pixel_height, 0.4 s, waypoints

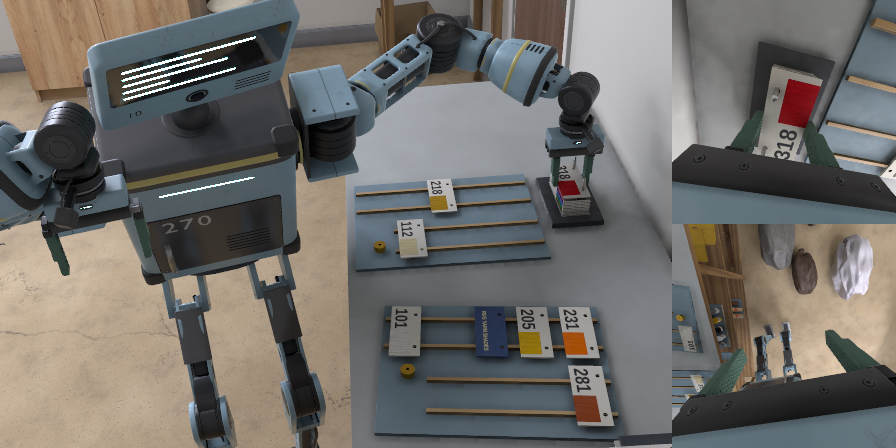R -408 725 938, 0 100 0, -97 0 -24, 110. L 422 1021 1482, 0 100 0, -100 0 -1, 55. Base. Camera 1088, -5 59 80, 100 9 0

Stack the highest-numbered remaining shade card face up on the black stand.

L569177068500500500514 B500500500
